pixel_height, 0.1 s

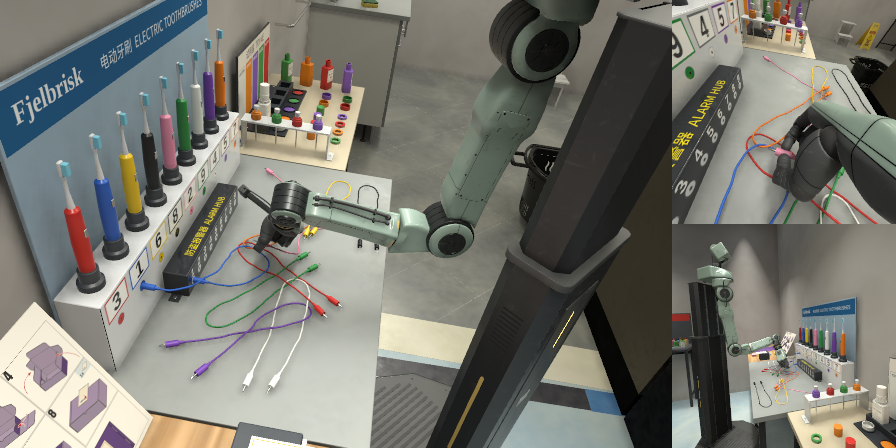R -93 795 931, -41 91 1, 40 18 90, 0, tips 22 42 128, 25 67 130, 8 54 75, -14 51 67. Base. Camera 844, 7 60 80, 99 -11 0

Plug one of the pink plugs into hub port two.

R257261036495493500501t502510496i501491495m500499501r500500500 B500500500
